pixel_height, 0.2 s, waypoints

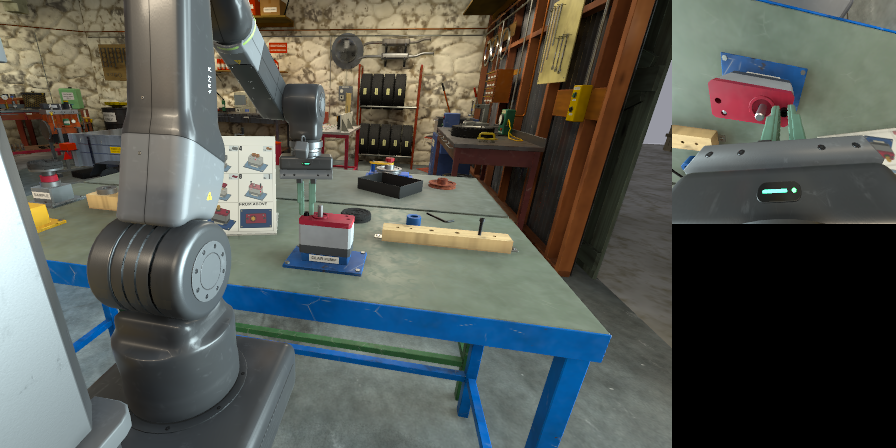R -61 240 720, 0 100 -1, -100 0 -7, 10. Base. Camera 367, 1 36 93, 100 -2 0

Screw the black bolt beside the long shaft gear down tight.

R306207128501557499490 B500500500
